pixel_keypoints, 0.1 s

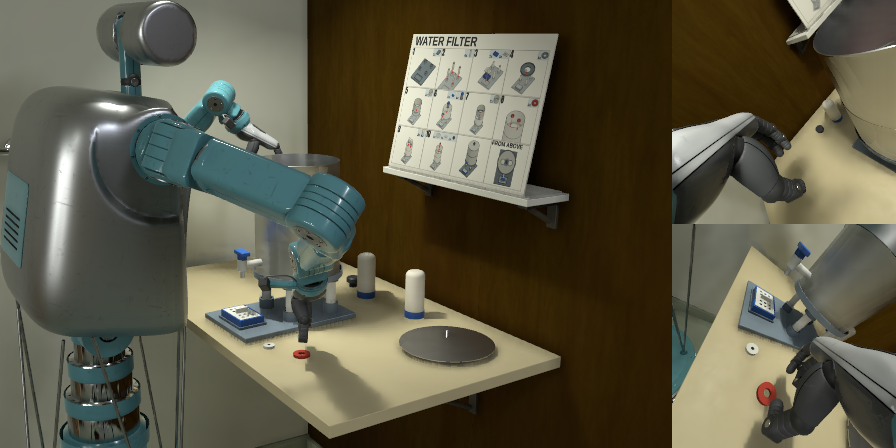R -67 225 1565, -1 97 23, -5 -23 97, 28, tips 16 17 107, 16 76 108, 6 44 74. L -176 -114 1938, -1 97 23, -92 8 -38, 46, tips 15 -16 124, 24 -77 125, 6 -78 126. Base. Camera 618, 1 -97 -23

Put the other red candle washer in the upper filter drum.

R466587501466679503466667499t500500500i500500500m500500500 L427357500416431501440428499t500500500i500501500m500500500 B500500500
